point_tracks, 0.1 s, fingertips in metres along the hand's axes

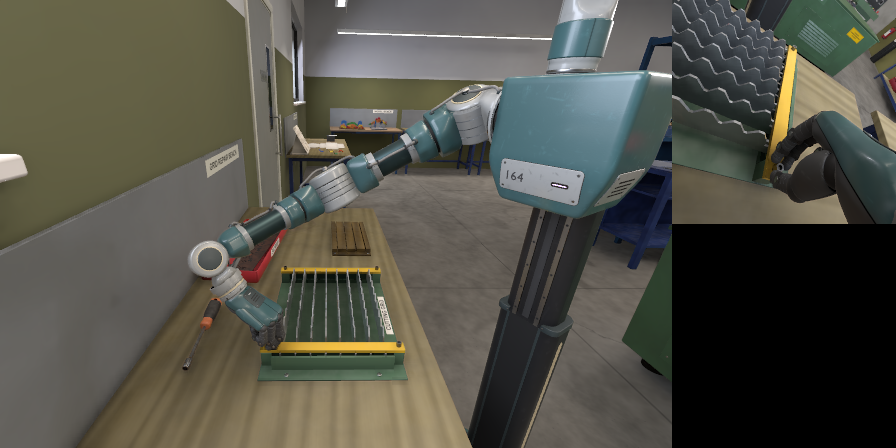R -152 255 673, -3 92 38, 98 11 -18, 6, tips 15 35 125, 24 57 125, 6 56 126, -10 41 66, -21 39 60. Base. Camera 553, 2 -93 -38
0: (262.2, 293.8, 0.627)
1: (259.8, 338.7, 0.675)
2: (270.9, 340.8, 0.671)
3 thumb: (0.015, 0.035, 0.125)
4 index: (0.024, 0.057, 0.125)
5 middle: (0.006, 0.056, 0.126)
6 ring: (-0.010, 0.041, 0.066)
7 little: (-0.021, 0.039, 0.060)
base: (0.000, 0.000, 0.000)

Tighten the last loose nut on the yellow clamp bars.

0: (262.1, 293.9, 0.627)
1: (260.8, 338.8, 0.675)
2: (269.9, 340.9, 0.670)
3 thumb: (0.015, 0.034, 0.125)
4 index: (0.024, 0.052, 0.125)
5 middle: (0.006, 0.050, 0.126)
6 ring: (-0.010, 0.040, 0.065)
